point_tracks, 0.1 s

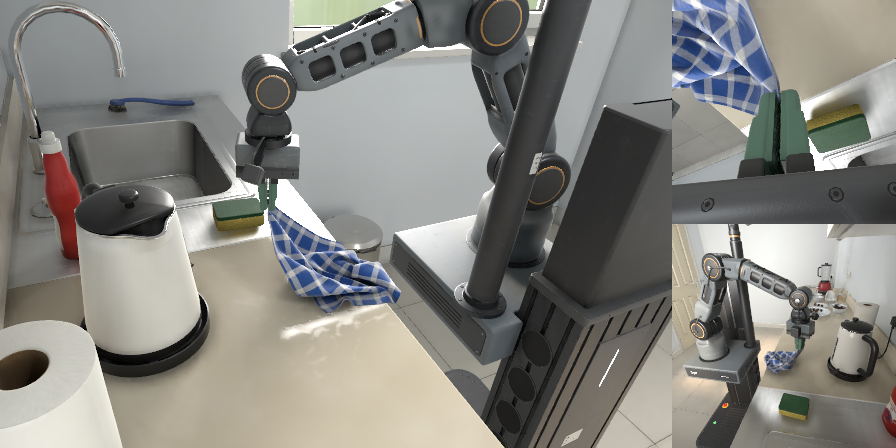R -111 -41 810, -8 84 54, -99 -2 -11, 2. Camera 557, 7 -84 -54
0: (267.3, 128.3, 0.745)
1: (273.9, 198.0, 0.811)
2: (260.2, 197.6, 0.809)

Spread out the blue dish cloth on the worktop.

0: (277.5, 95.7, 0.725)
1: (285.2, 169.7, 0.791)
2: (268.8, 169.6, 0.788)
